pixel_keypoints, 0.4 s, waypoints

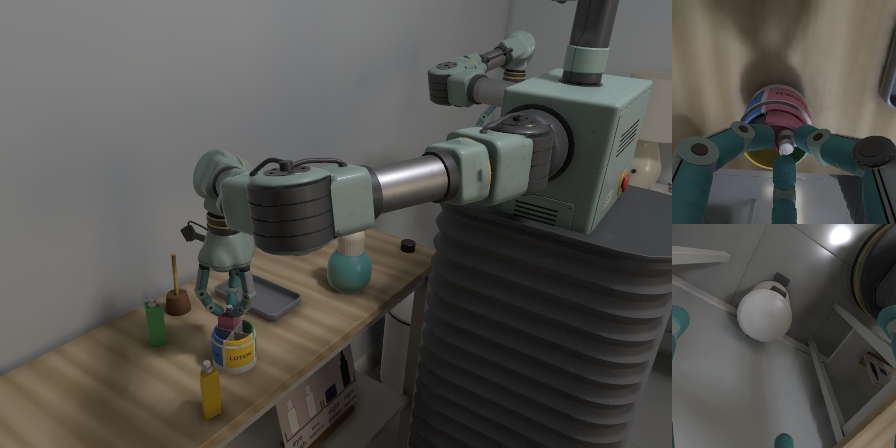R 485 -258 1621, -4 91 42, -59 32 -74, 142, tips 0 -82 147, 71 41 147, -71 41 147. L -187 143 983, -4 91 41, 6 -41 91, 18, tips 0 17 146, 15 -8 146, -15 -8 146. Base. Camera 657, 4 -91 -42

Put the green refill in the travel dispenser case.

R673303500676357500655374500 L372500490376584494374604489t500503500i502499501m498499500 B500500500
